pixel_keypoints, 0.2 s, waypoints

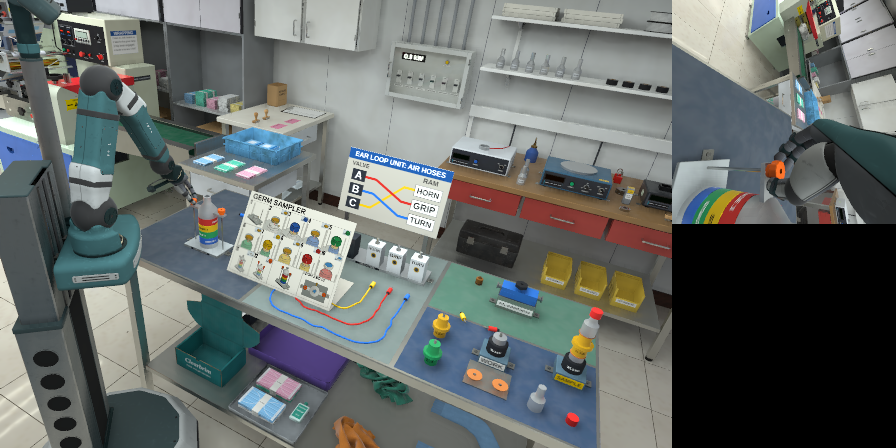R -541 -92 1684, 38 75 54, -27 -47 84, 21, tips 15 30 124, 24 66 125, 6 65 125. Base. Camera 1786, 9 -88 -47

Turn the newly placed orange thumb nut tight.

R342421503357465504357460496t502519493i498490497m499491496 B500500500
